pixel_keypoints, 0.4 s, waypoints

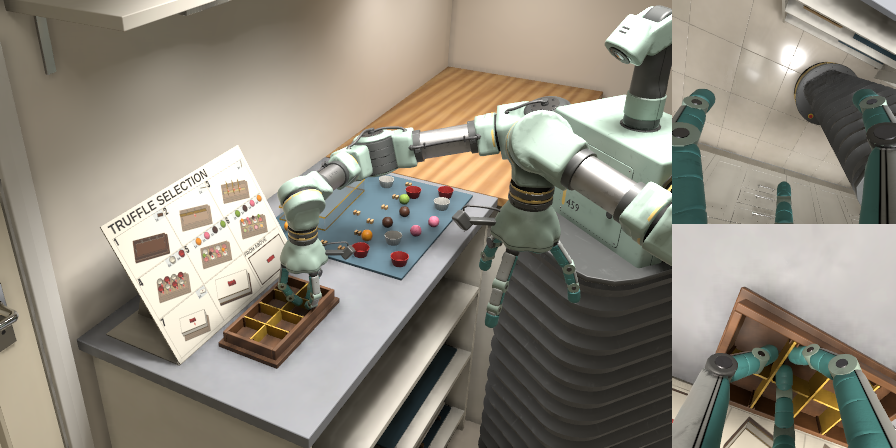R -63 157 1525, 1 86 51, -49 45 -74, 13, tips 0 -15 147, 12 7 146, -12 7 146. L 267 99 1084, 0 87 50, -40 -46 79, 142, tips 0 82 147, 71 -41 147, -71 -41 147. Base. Camera 1786, 0 -87 -50

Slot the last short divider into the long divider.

R473511494480577497470593492t500500500i507502503m493502503 L689493500648557500713644500 B500500500
